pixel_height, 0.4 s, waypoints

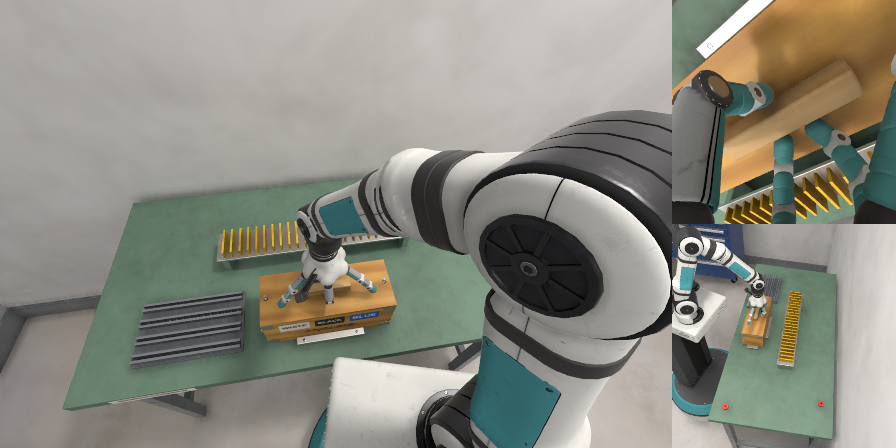R -23 671 336, 1 100 -2, -17 2 99, 37, tips 0 -27 146, 109 -35 133, 16 21 146, -15 21 146, -108 -35 133. Base. Camera 826, 0 79 62, 100 0 0

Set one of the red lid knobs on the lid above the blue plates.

R325283161500500500501t500500500i504499498m500500500r500500500l495499496 B500500500
